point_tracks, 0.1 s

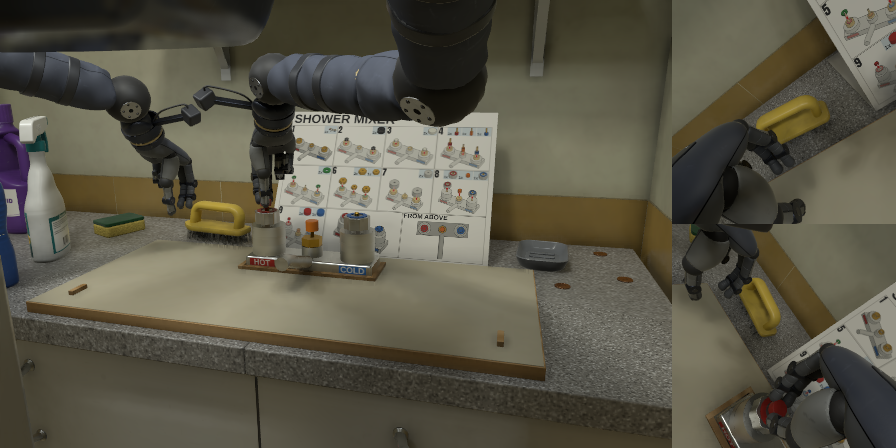R -122 -46 944, 1 97 25, -19 -24 95, 11, tips 16 32 124, 24 57 125, 6 59 125, -10 43 56, -22 42 51. L -293 -37 1025, 1 97 26, -22 25 -94, 34, tips 15 -22 125, 24 -71 125, 6 -72 126, -10 -40 66, -21 -39 59. Camera 335, -1 -97 -26
0: (260.7, 125.3, 0.913)
1: (264.4, 198.1, 0.929)
2: (263.2, 194.5, 0.958)
3: (0.016, 0.032, 0.124)
4: (0.024, 0.057, 0.125)
5: (0.006, 0.059, 0.125)
6: (-0.010, 0.043, 0.056)
7: (-0.022, 0.042, 0.051)
10: (171.4, 138.2, 0.995)
11: (169.9, 206.4, 1.000)
12: (184.2, 200.0, 1.051)
13: (0.015, -0.022, 0.125)
14: (0.024, -0.071, 0.125)
15: (0.006, -0.072, 0.126)
16: (-0.010, -0.040, 0.066)
17: (-0.021, -0.039, 0.059)

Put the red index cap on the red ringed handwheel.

0: (260.9, 129.1, 0.915)
1: (264.4, 201.0, 0.936)
2: (263.6, 198.6, 0.955)
3: (0.017, 0.044, 0.121)
4: (0.023, 0.053, 0.123)
5: (0.006, 0.053, 0.122)
6: (-0.010, 0.044, 0.055)
7: (-0.021, 0.041, 0.051)
10: (171.4, 138.3, 0.995)
11: (169.9, 206.4, 1.000)
12: (184.2, 200.0, 1.051)
14: (0.024, -0.070, 0.125)
15: (0.006, -0.071, 0.126)
16: (-0.010, -0.040, 0.065)
